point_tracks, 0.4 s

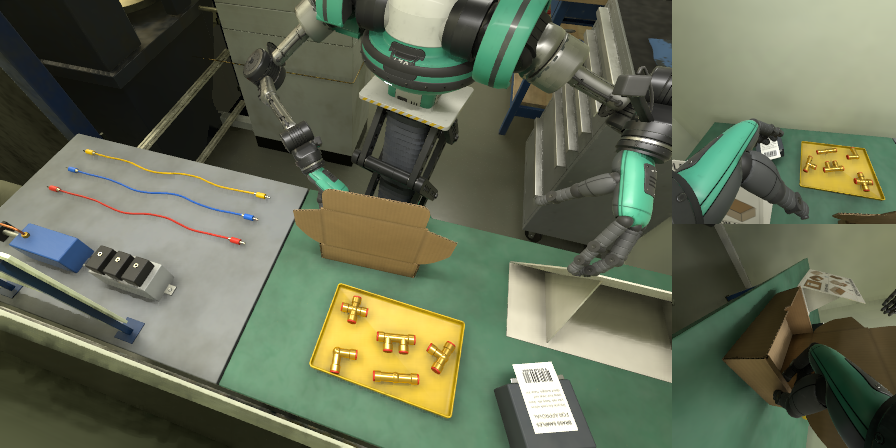R -13 -10 864, -13 90 42, 96 23 -19, 0, tips 15 35 124, 16 55 125, 7 44 66, -10 40 59, -21 41 54. L 335 12 506, -52 50 69, -12 -85 52, 96, tips 15 12 123, 21 -106 124, 4 -106 125, -13 -107 122, -28 -104 102. Base. Camera 783, -3 -55 -84
0: (336.2, 173.8, 0.813)
1: (326.1, 218.0, 0.865)
2: (333.6, 219.8, 0.862)
3: (0.015, 0.035, 0.124)
4: (0.016, 0.055, 0.125)
5: (0.007, 0.044, 0.066)
6: (-0.010, 0.040, 0.059)
7: (-0.021, 0.041, 0.054)
10: (653.3, 185.2, 0.423)
11: (542.1, 199.7, 0.536)
12: (577.9, 266.7, 0.476)
13: (0.015, 0.012, 0.123)
14: (0.021, -0.106, 0.124)
15: (0.004, -0.106, 0.125)
16: (-0.013, -0.107, 0.122)
17: (-0.028, -0.104, 0.102)
base: (0.000, 0.000, 0.000)

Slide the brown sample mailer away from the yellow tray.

0: (305.4, 164.7, 0.833)
1: (297.7, 208.4, 0.886)
2: (304.9, 210.0, 0.882)
3: (0.017, 0.039, 0.123)
4: (0.017, 0.051, 0.125)
5: (0.007, 0.045, 0.064)
6: (-0.011, 0.042, 0.058)
7: (-0.021, 0.041, 0.052)
10: (653.4, 185.1, 0.423)
11: (542.2, 199.7, 0.536)
12: (578.1, 266.7, 0.476)
